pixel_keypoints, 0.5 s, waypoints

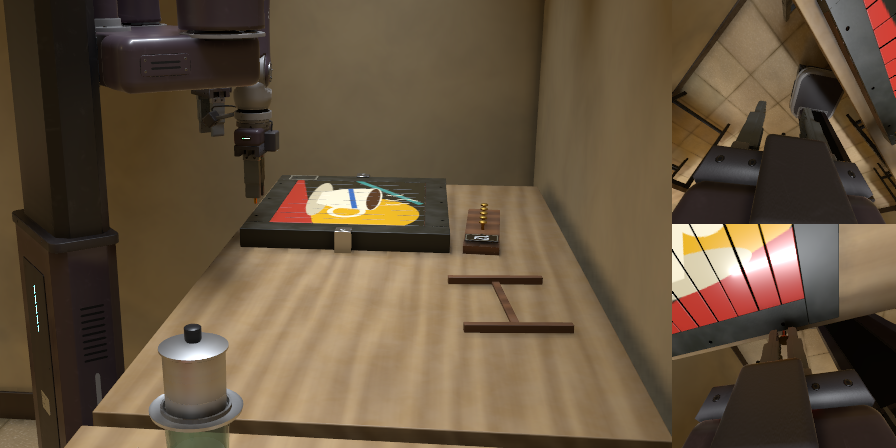R -154 -64 1629, 0 96 27, -18 26 -95, 13. L -274 -209 1885, 0 96 27, 55 22 -80, 50. Base. Camera 456, 0 -96 -26

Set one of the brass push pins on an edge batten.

R418372504421463500418466508 L373275500 B500500500
